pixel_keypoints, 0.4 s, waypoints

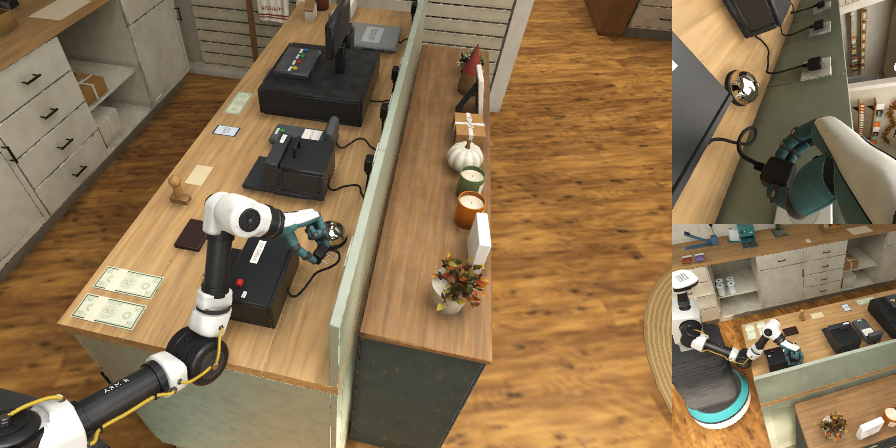R -41 58 982, 52 73 44, 43 -67 60, 29, tips 15 24 124, 23 69 125, 6 67 125, -10 42 56, -22 42 51. Camera 902, 1 -69 -72

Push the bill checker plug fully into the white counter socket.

R439493482478552481482534475t505545479i498476491m500478489r500500500l500500500
